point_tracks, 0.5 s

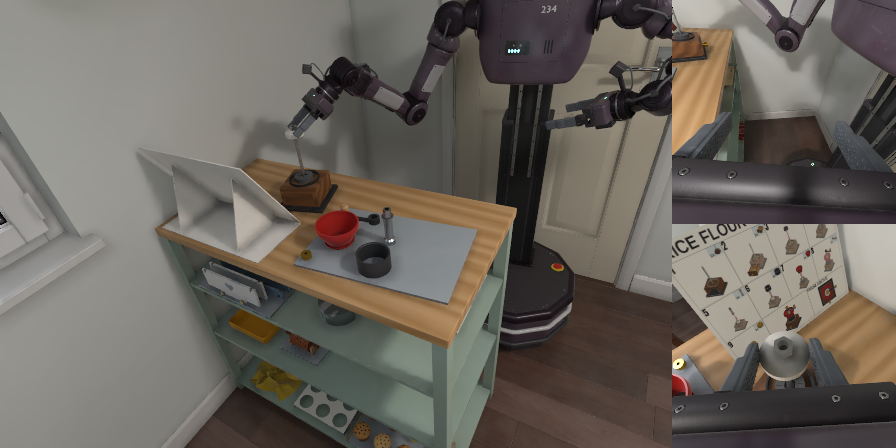R -117 -272 1194, -68 72 18, -33 -51 79, 52. L 582 -278 1074, -60 -2 80, 70 -50 51, 110. Base. Camera 1574, -15 -80 -58
0: (322.2, 96.2, 1.173)
1: (297.4, 132.6, 1.166)
2: (291.1, 124.3, 1.223)
10: (613.4, 105.6, 0.977)
11: (571.1, 106.0, 1.107)
12: (549.6, 124.6, 1.041)
base: (0.000, 0.000, 0.000)

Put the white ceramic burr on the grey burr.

0: (325.2, 114.4, 1.204)
1: (300.7, 149.4, 1.201)
2: (295.2, 141.7, 1.251)
10: (613.3, 105.6, 0.978)
11: (571.0, 106.0, 1.107)
12: (549.5, 124.6, 1.041)
